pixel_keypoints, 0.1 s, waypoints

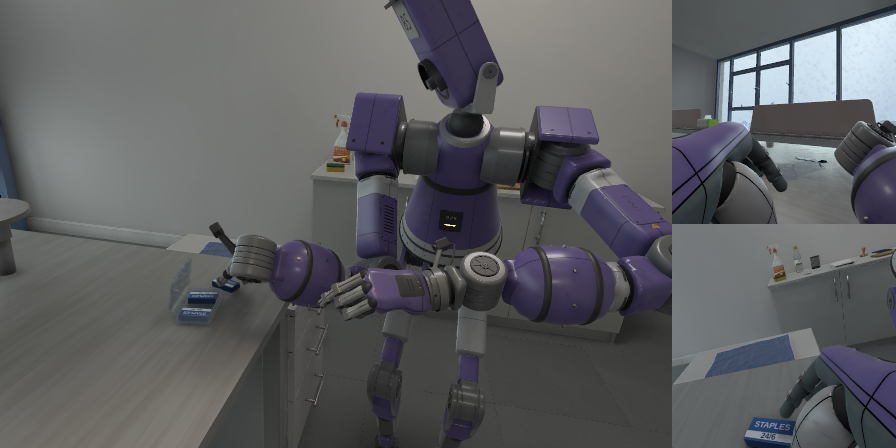R -228 114 881, -67 50 54, 47 -28 84, 20, tips 15 23 124, 15 72 125, 6 44 74, -10 40 66. L 1 126 636, -79 44 43, 59 33 74, 25, tips 15 -19 125, 15 -75 125, 6 -43 74, -10 -40 66. Camera 459, 5 -94 -34

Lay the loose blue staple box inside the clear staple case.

R428539514388582509403570515t500498500i500501500m500500500r500500500 L564575501507624498491616504t500500500i500500500m500500499r500501500
